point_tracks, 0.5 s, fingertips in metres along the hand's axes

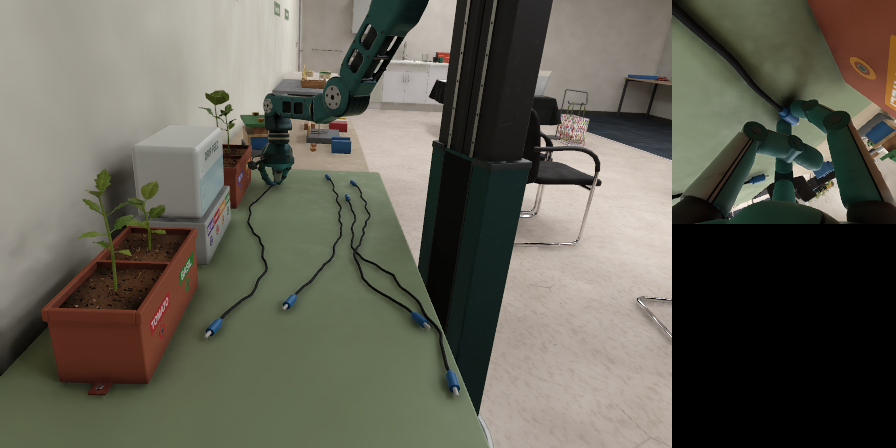R -186 -127 1427, -18 61 77, -22 -79 58, 24, tips 0 30 107, 15 8 155, -13 7 155. Base. Camera 434, 5 -93 -37
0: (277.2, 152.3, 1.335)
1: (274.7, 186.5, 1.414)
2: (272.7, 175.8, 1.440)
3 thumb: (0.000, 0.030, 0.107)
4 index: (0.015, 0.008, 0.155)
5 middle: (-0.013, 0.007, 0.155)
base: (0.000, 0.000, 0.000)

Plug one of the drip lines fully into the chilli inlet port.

0: (277.2, 150.5, 1.333)
1: (274.4, 182.9, 1.417)
2: (273.1, 176.3, 1.433)
3 thumb: (0.000, 0.029, 0.106)
4 index: (0.007, 0.004, 0.153)
5 middle: (-0.001, 0.001, 0.148)
